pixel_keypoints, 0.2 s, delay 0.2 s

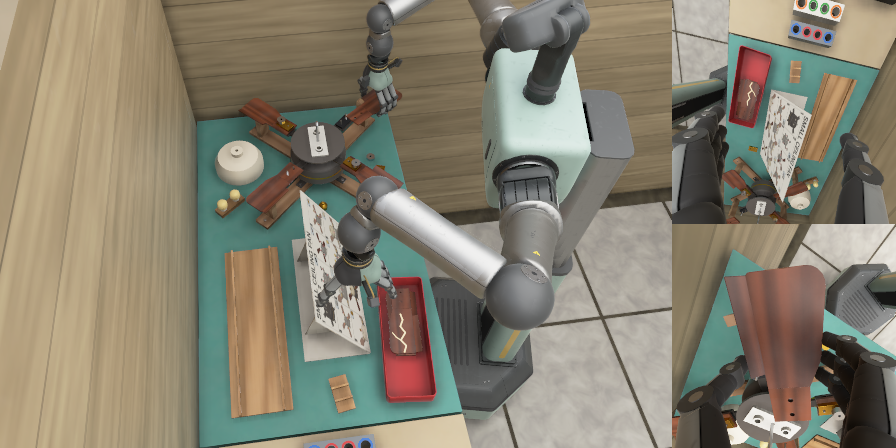R 123 -389 1898, -1 54 84, 68 62 -39, 79, tips 0 -49 145, 23 48 147, 0 48 146, -23 43 147. L 42 144 1256, 1 56 83, -96 22 -14, 126, tips 0 76 145, 23 -74 147, 0 -74 147, -23 -74 147. Base. Camera 1565, 0 -56 -83

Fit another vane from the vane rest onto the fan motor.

R542285522529318517549335523t500515499i500487499m500491500r500498500 L520558500 B500500500
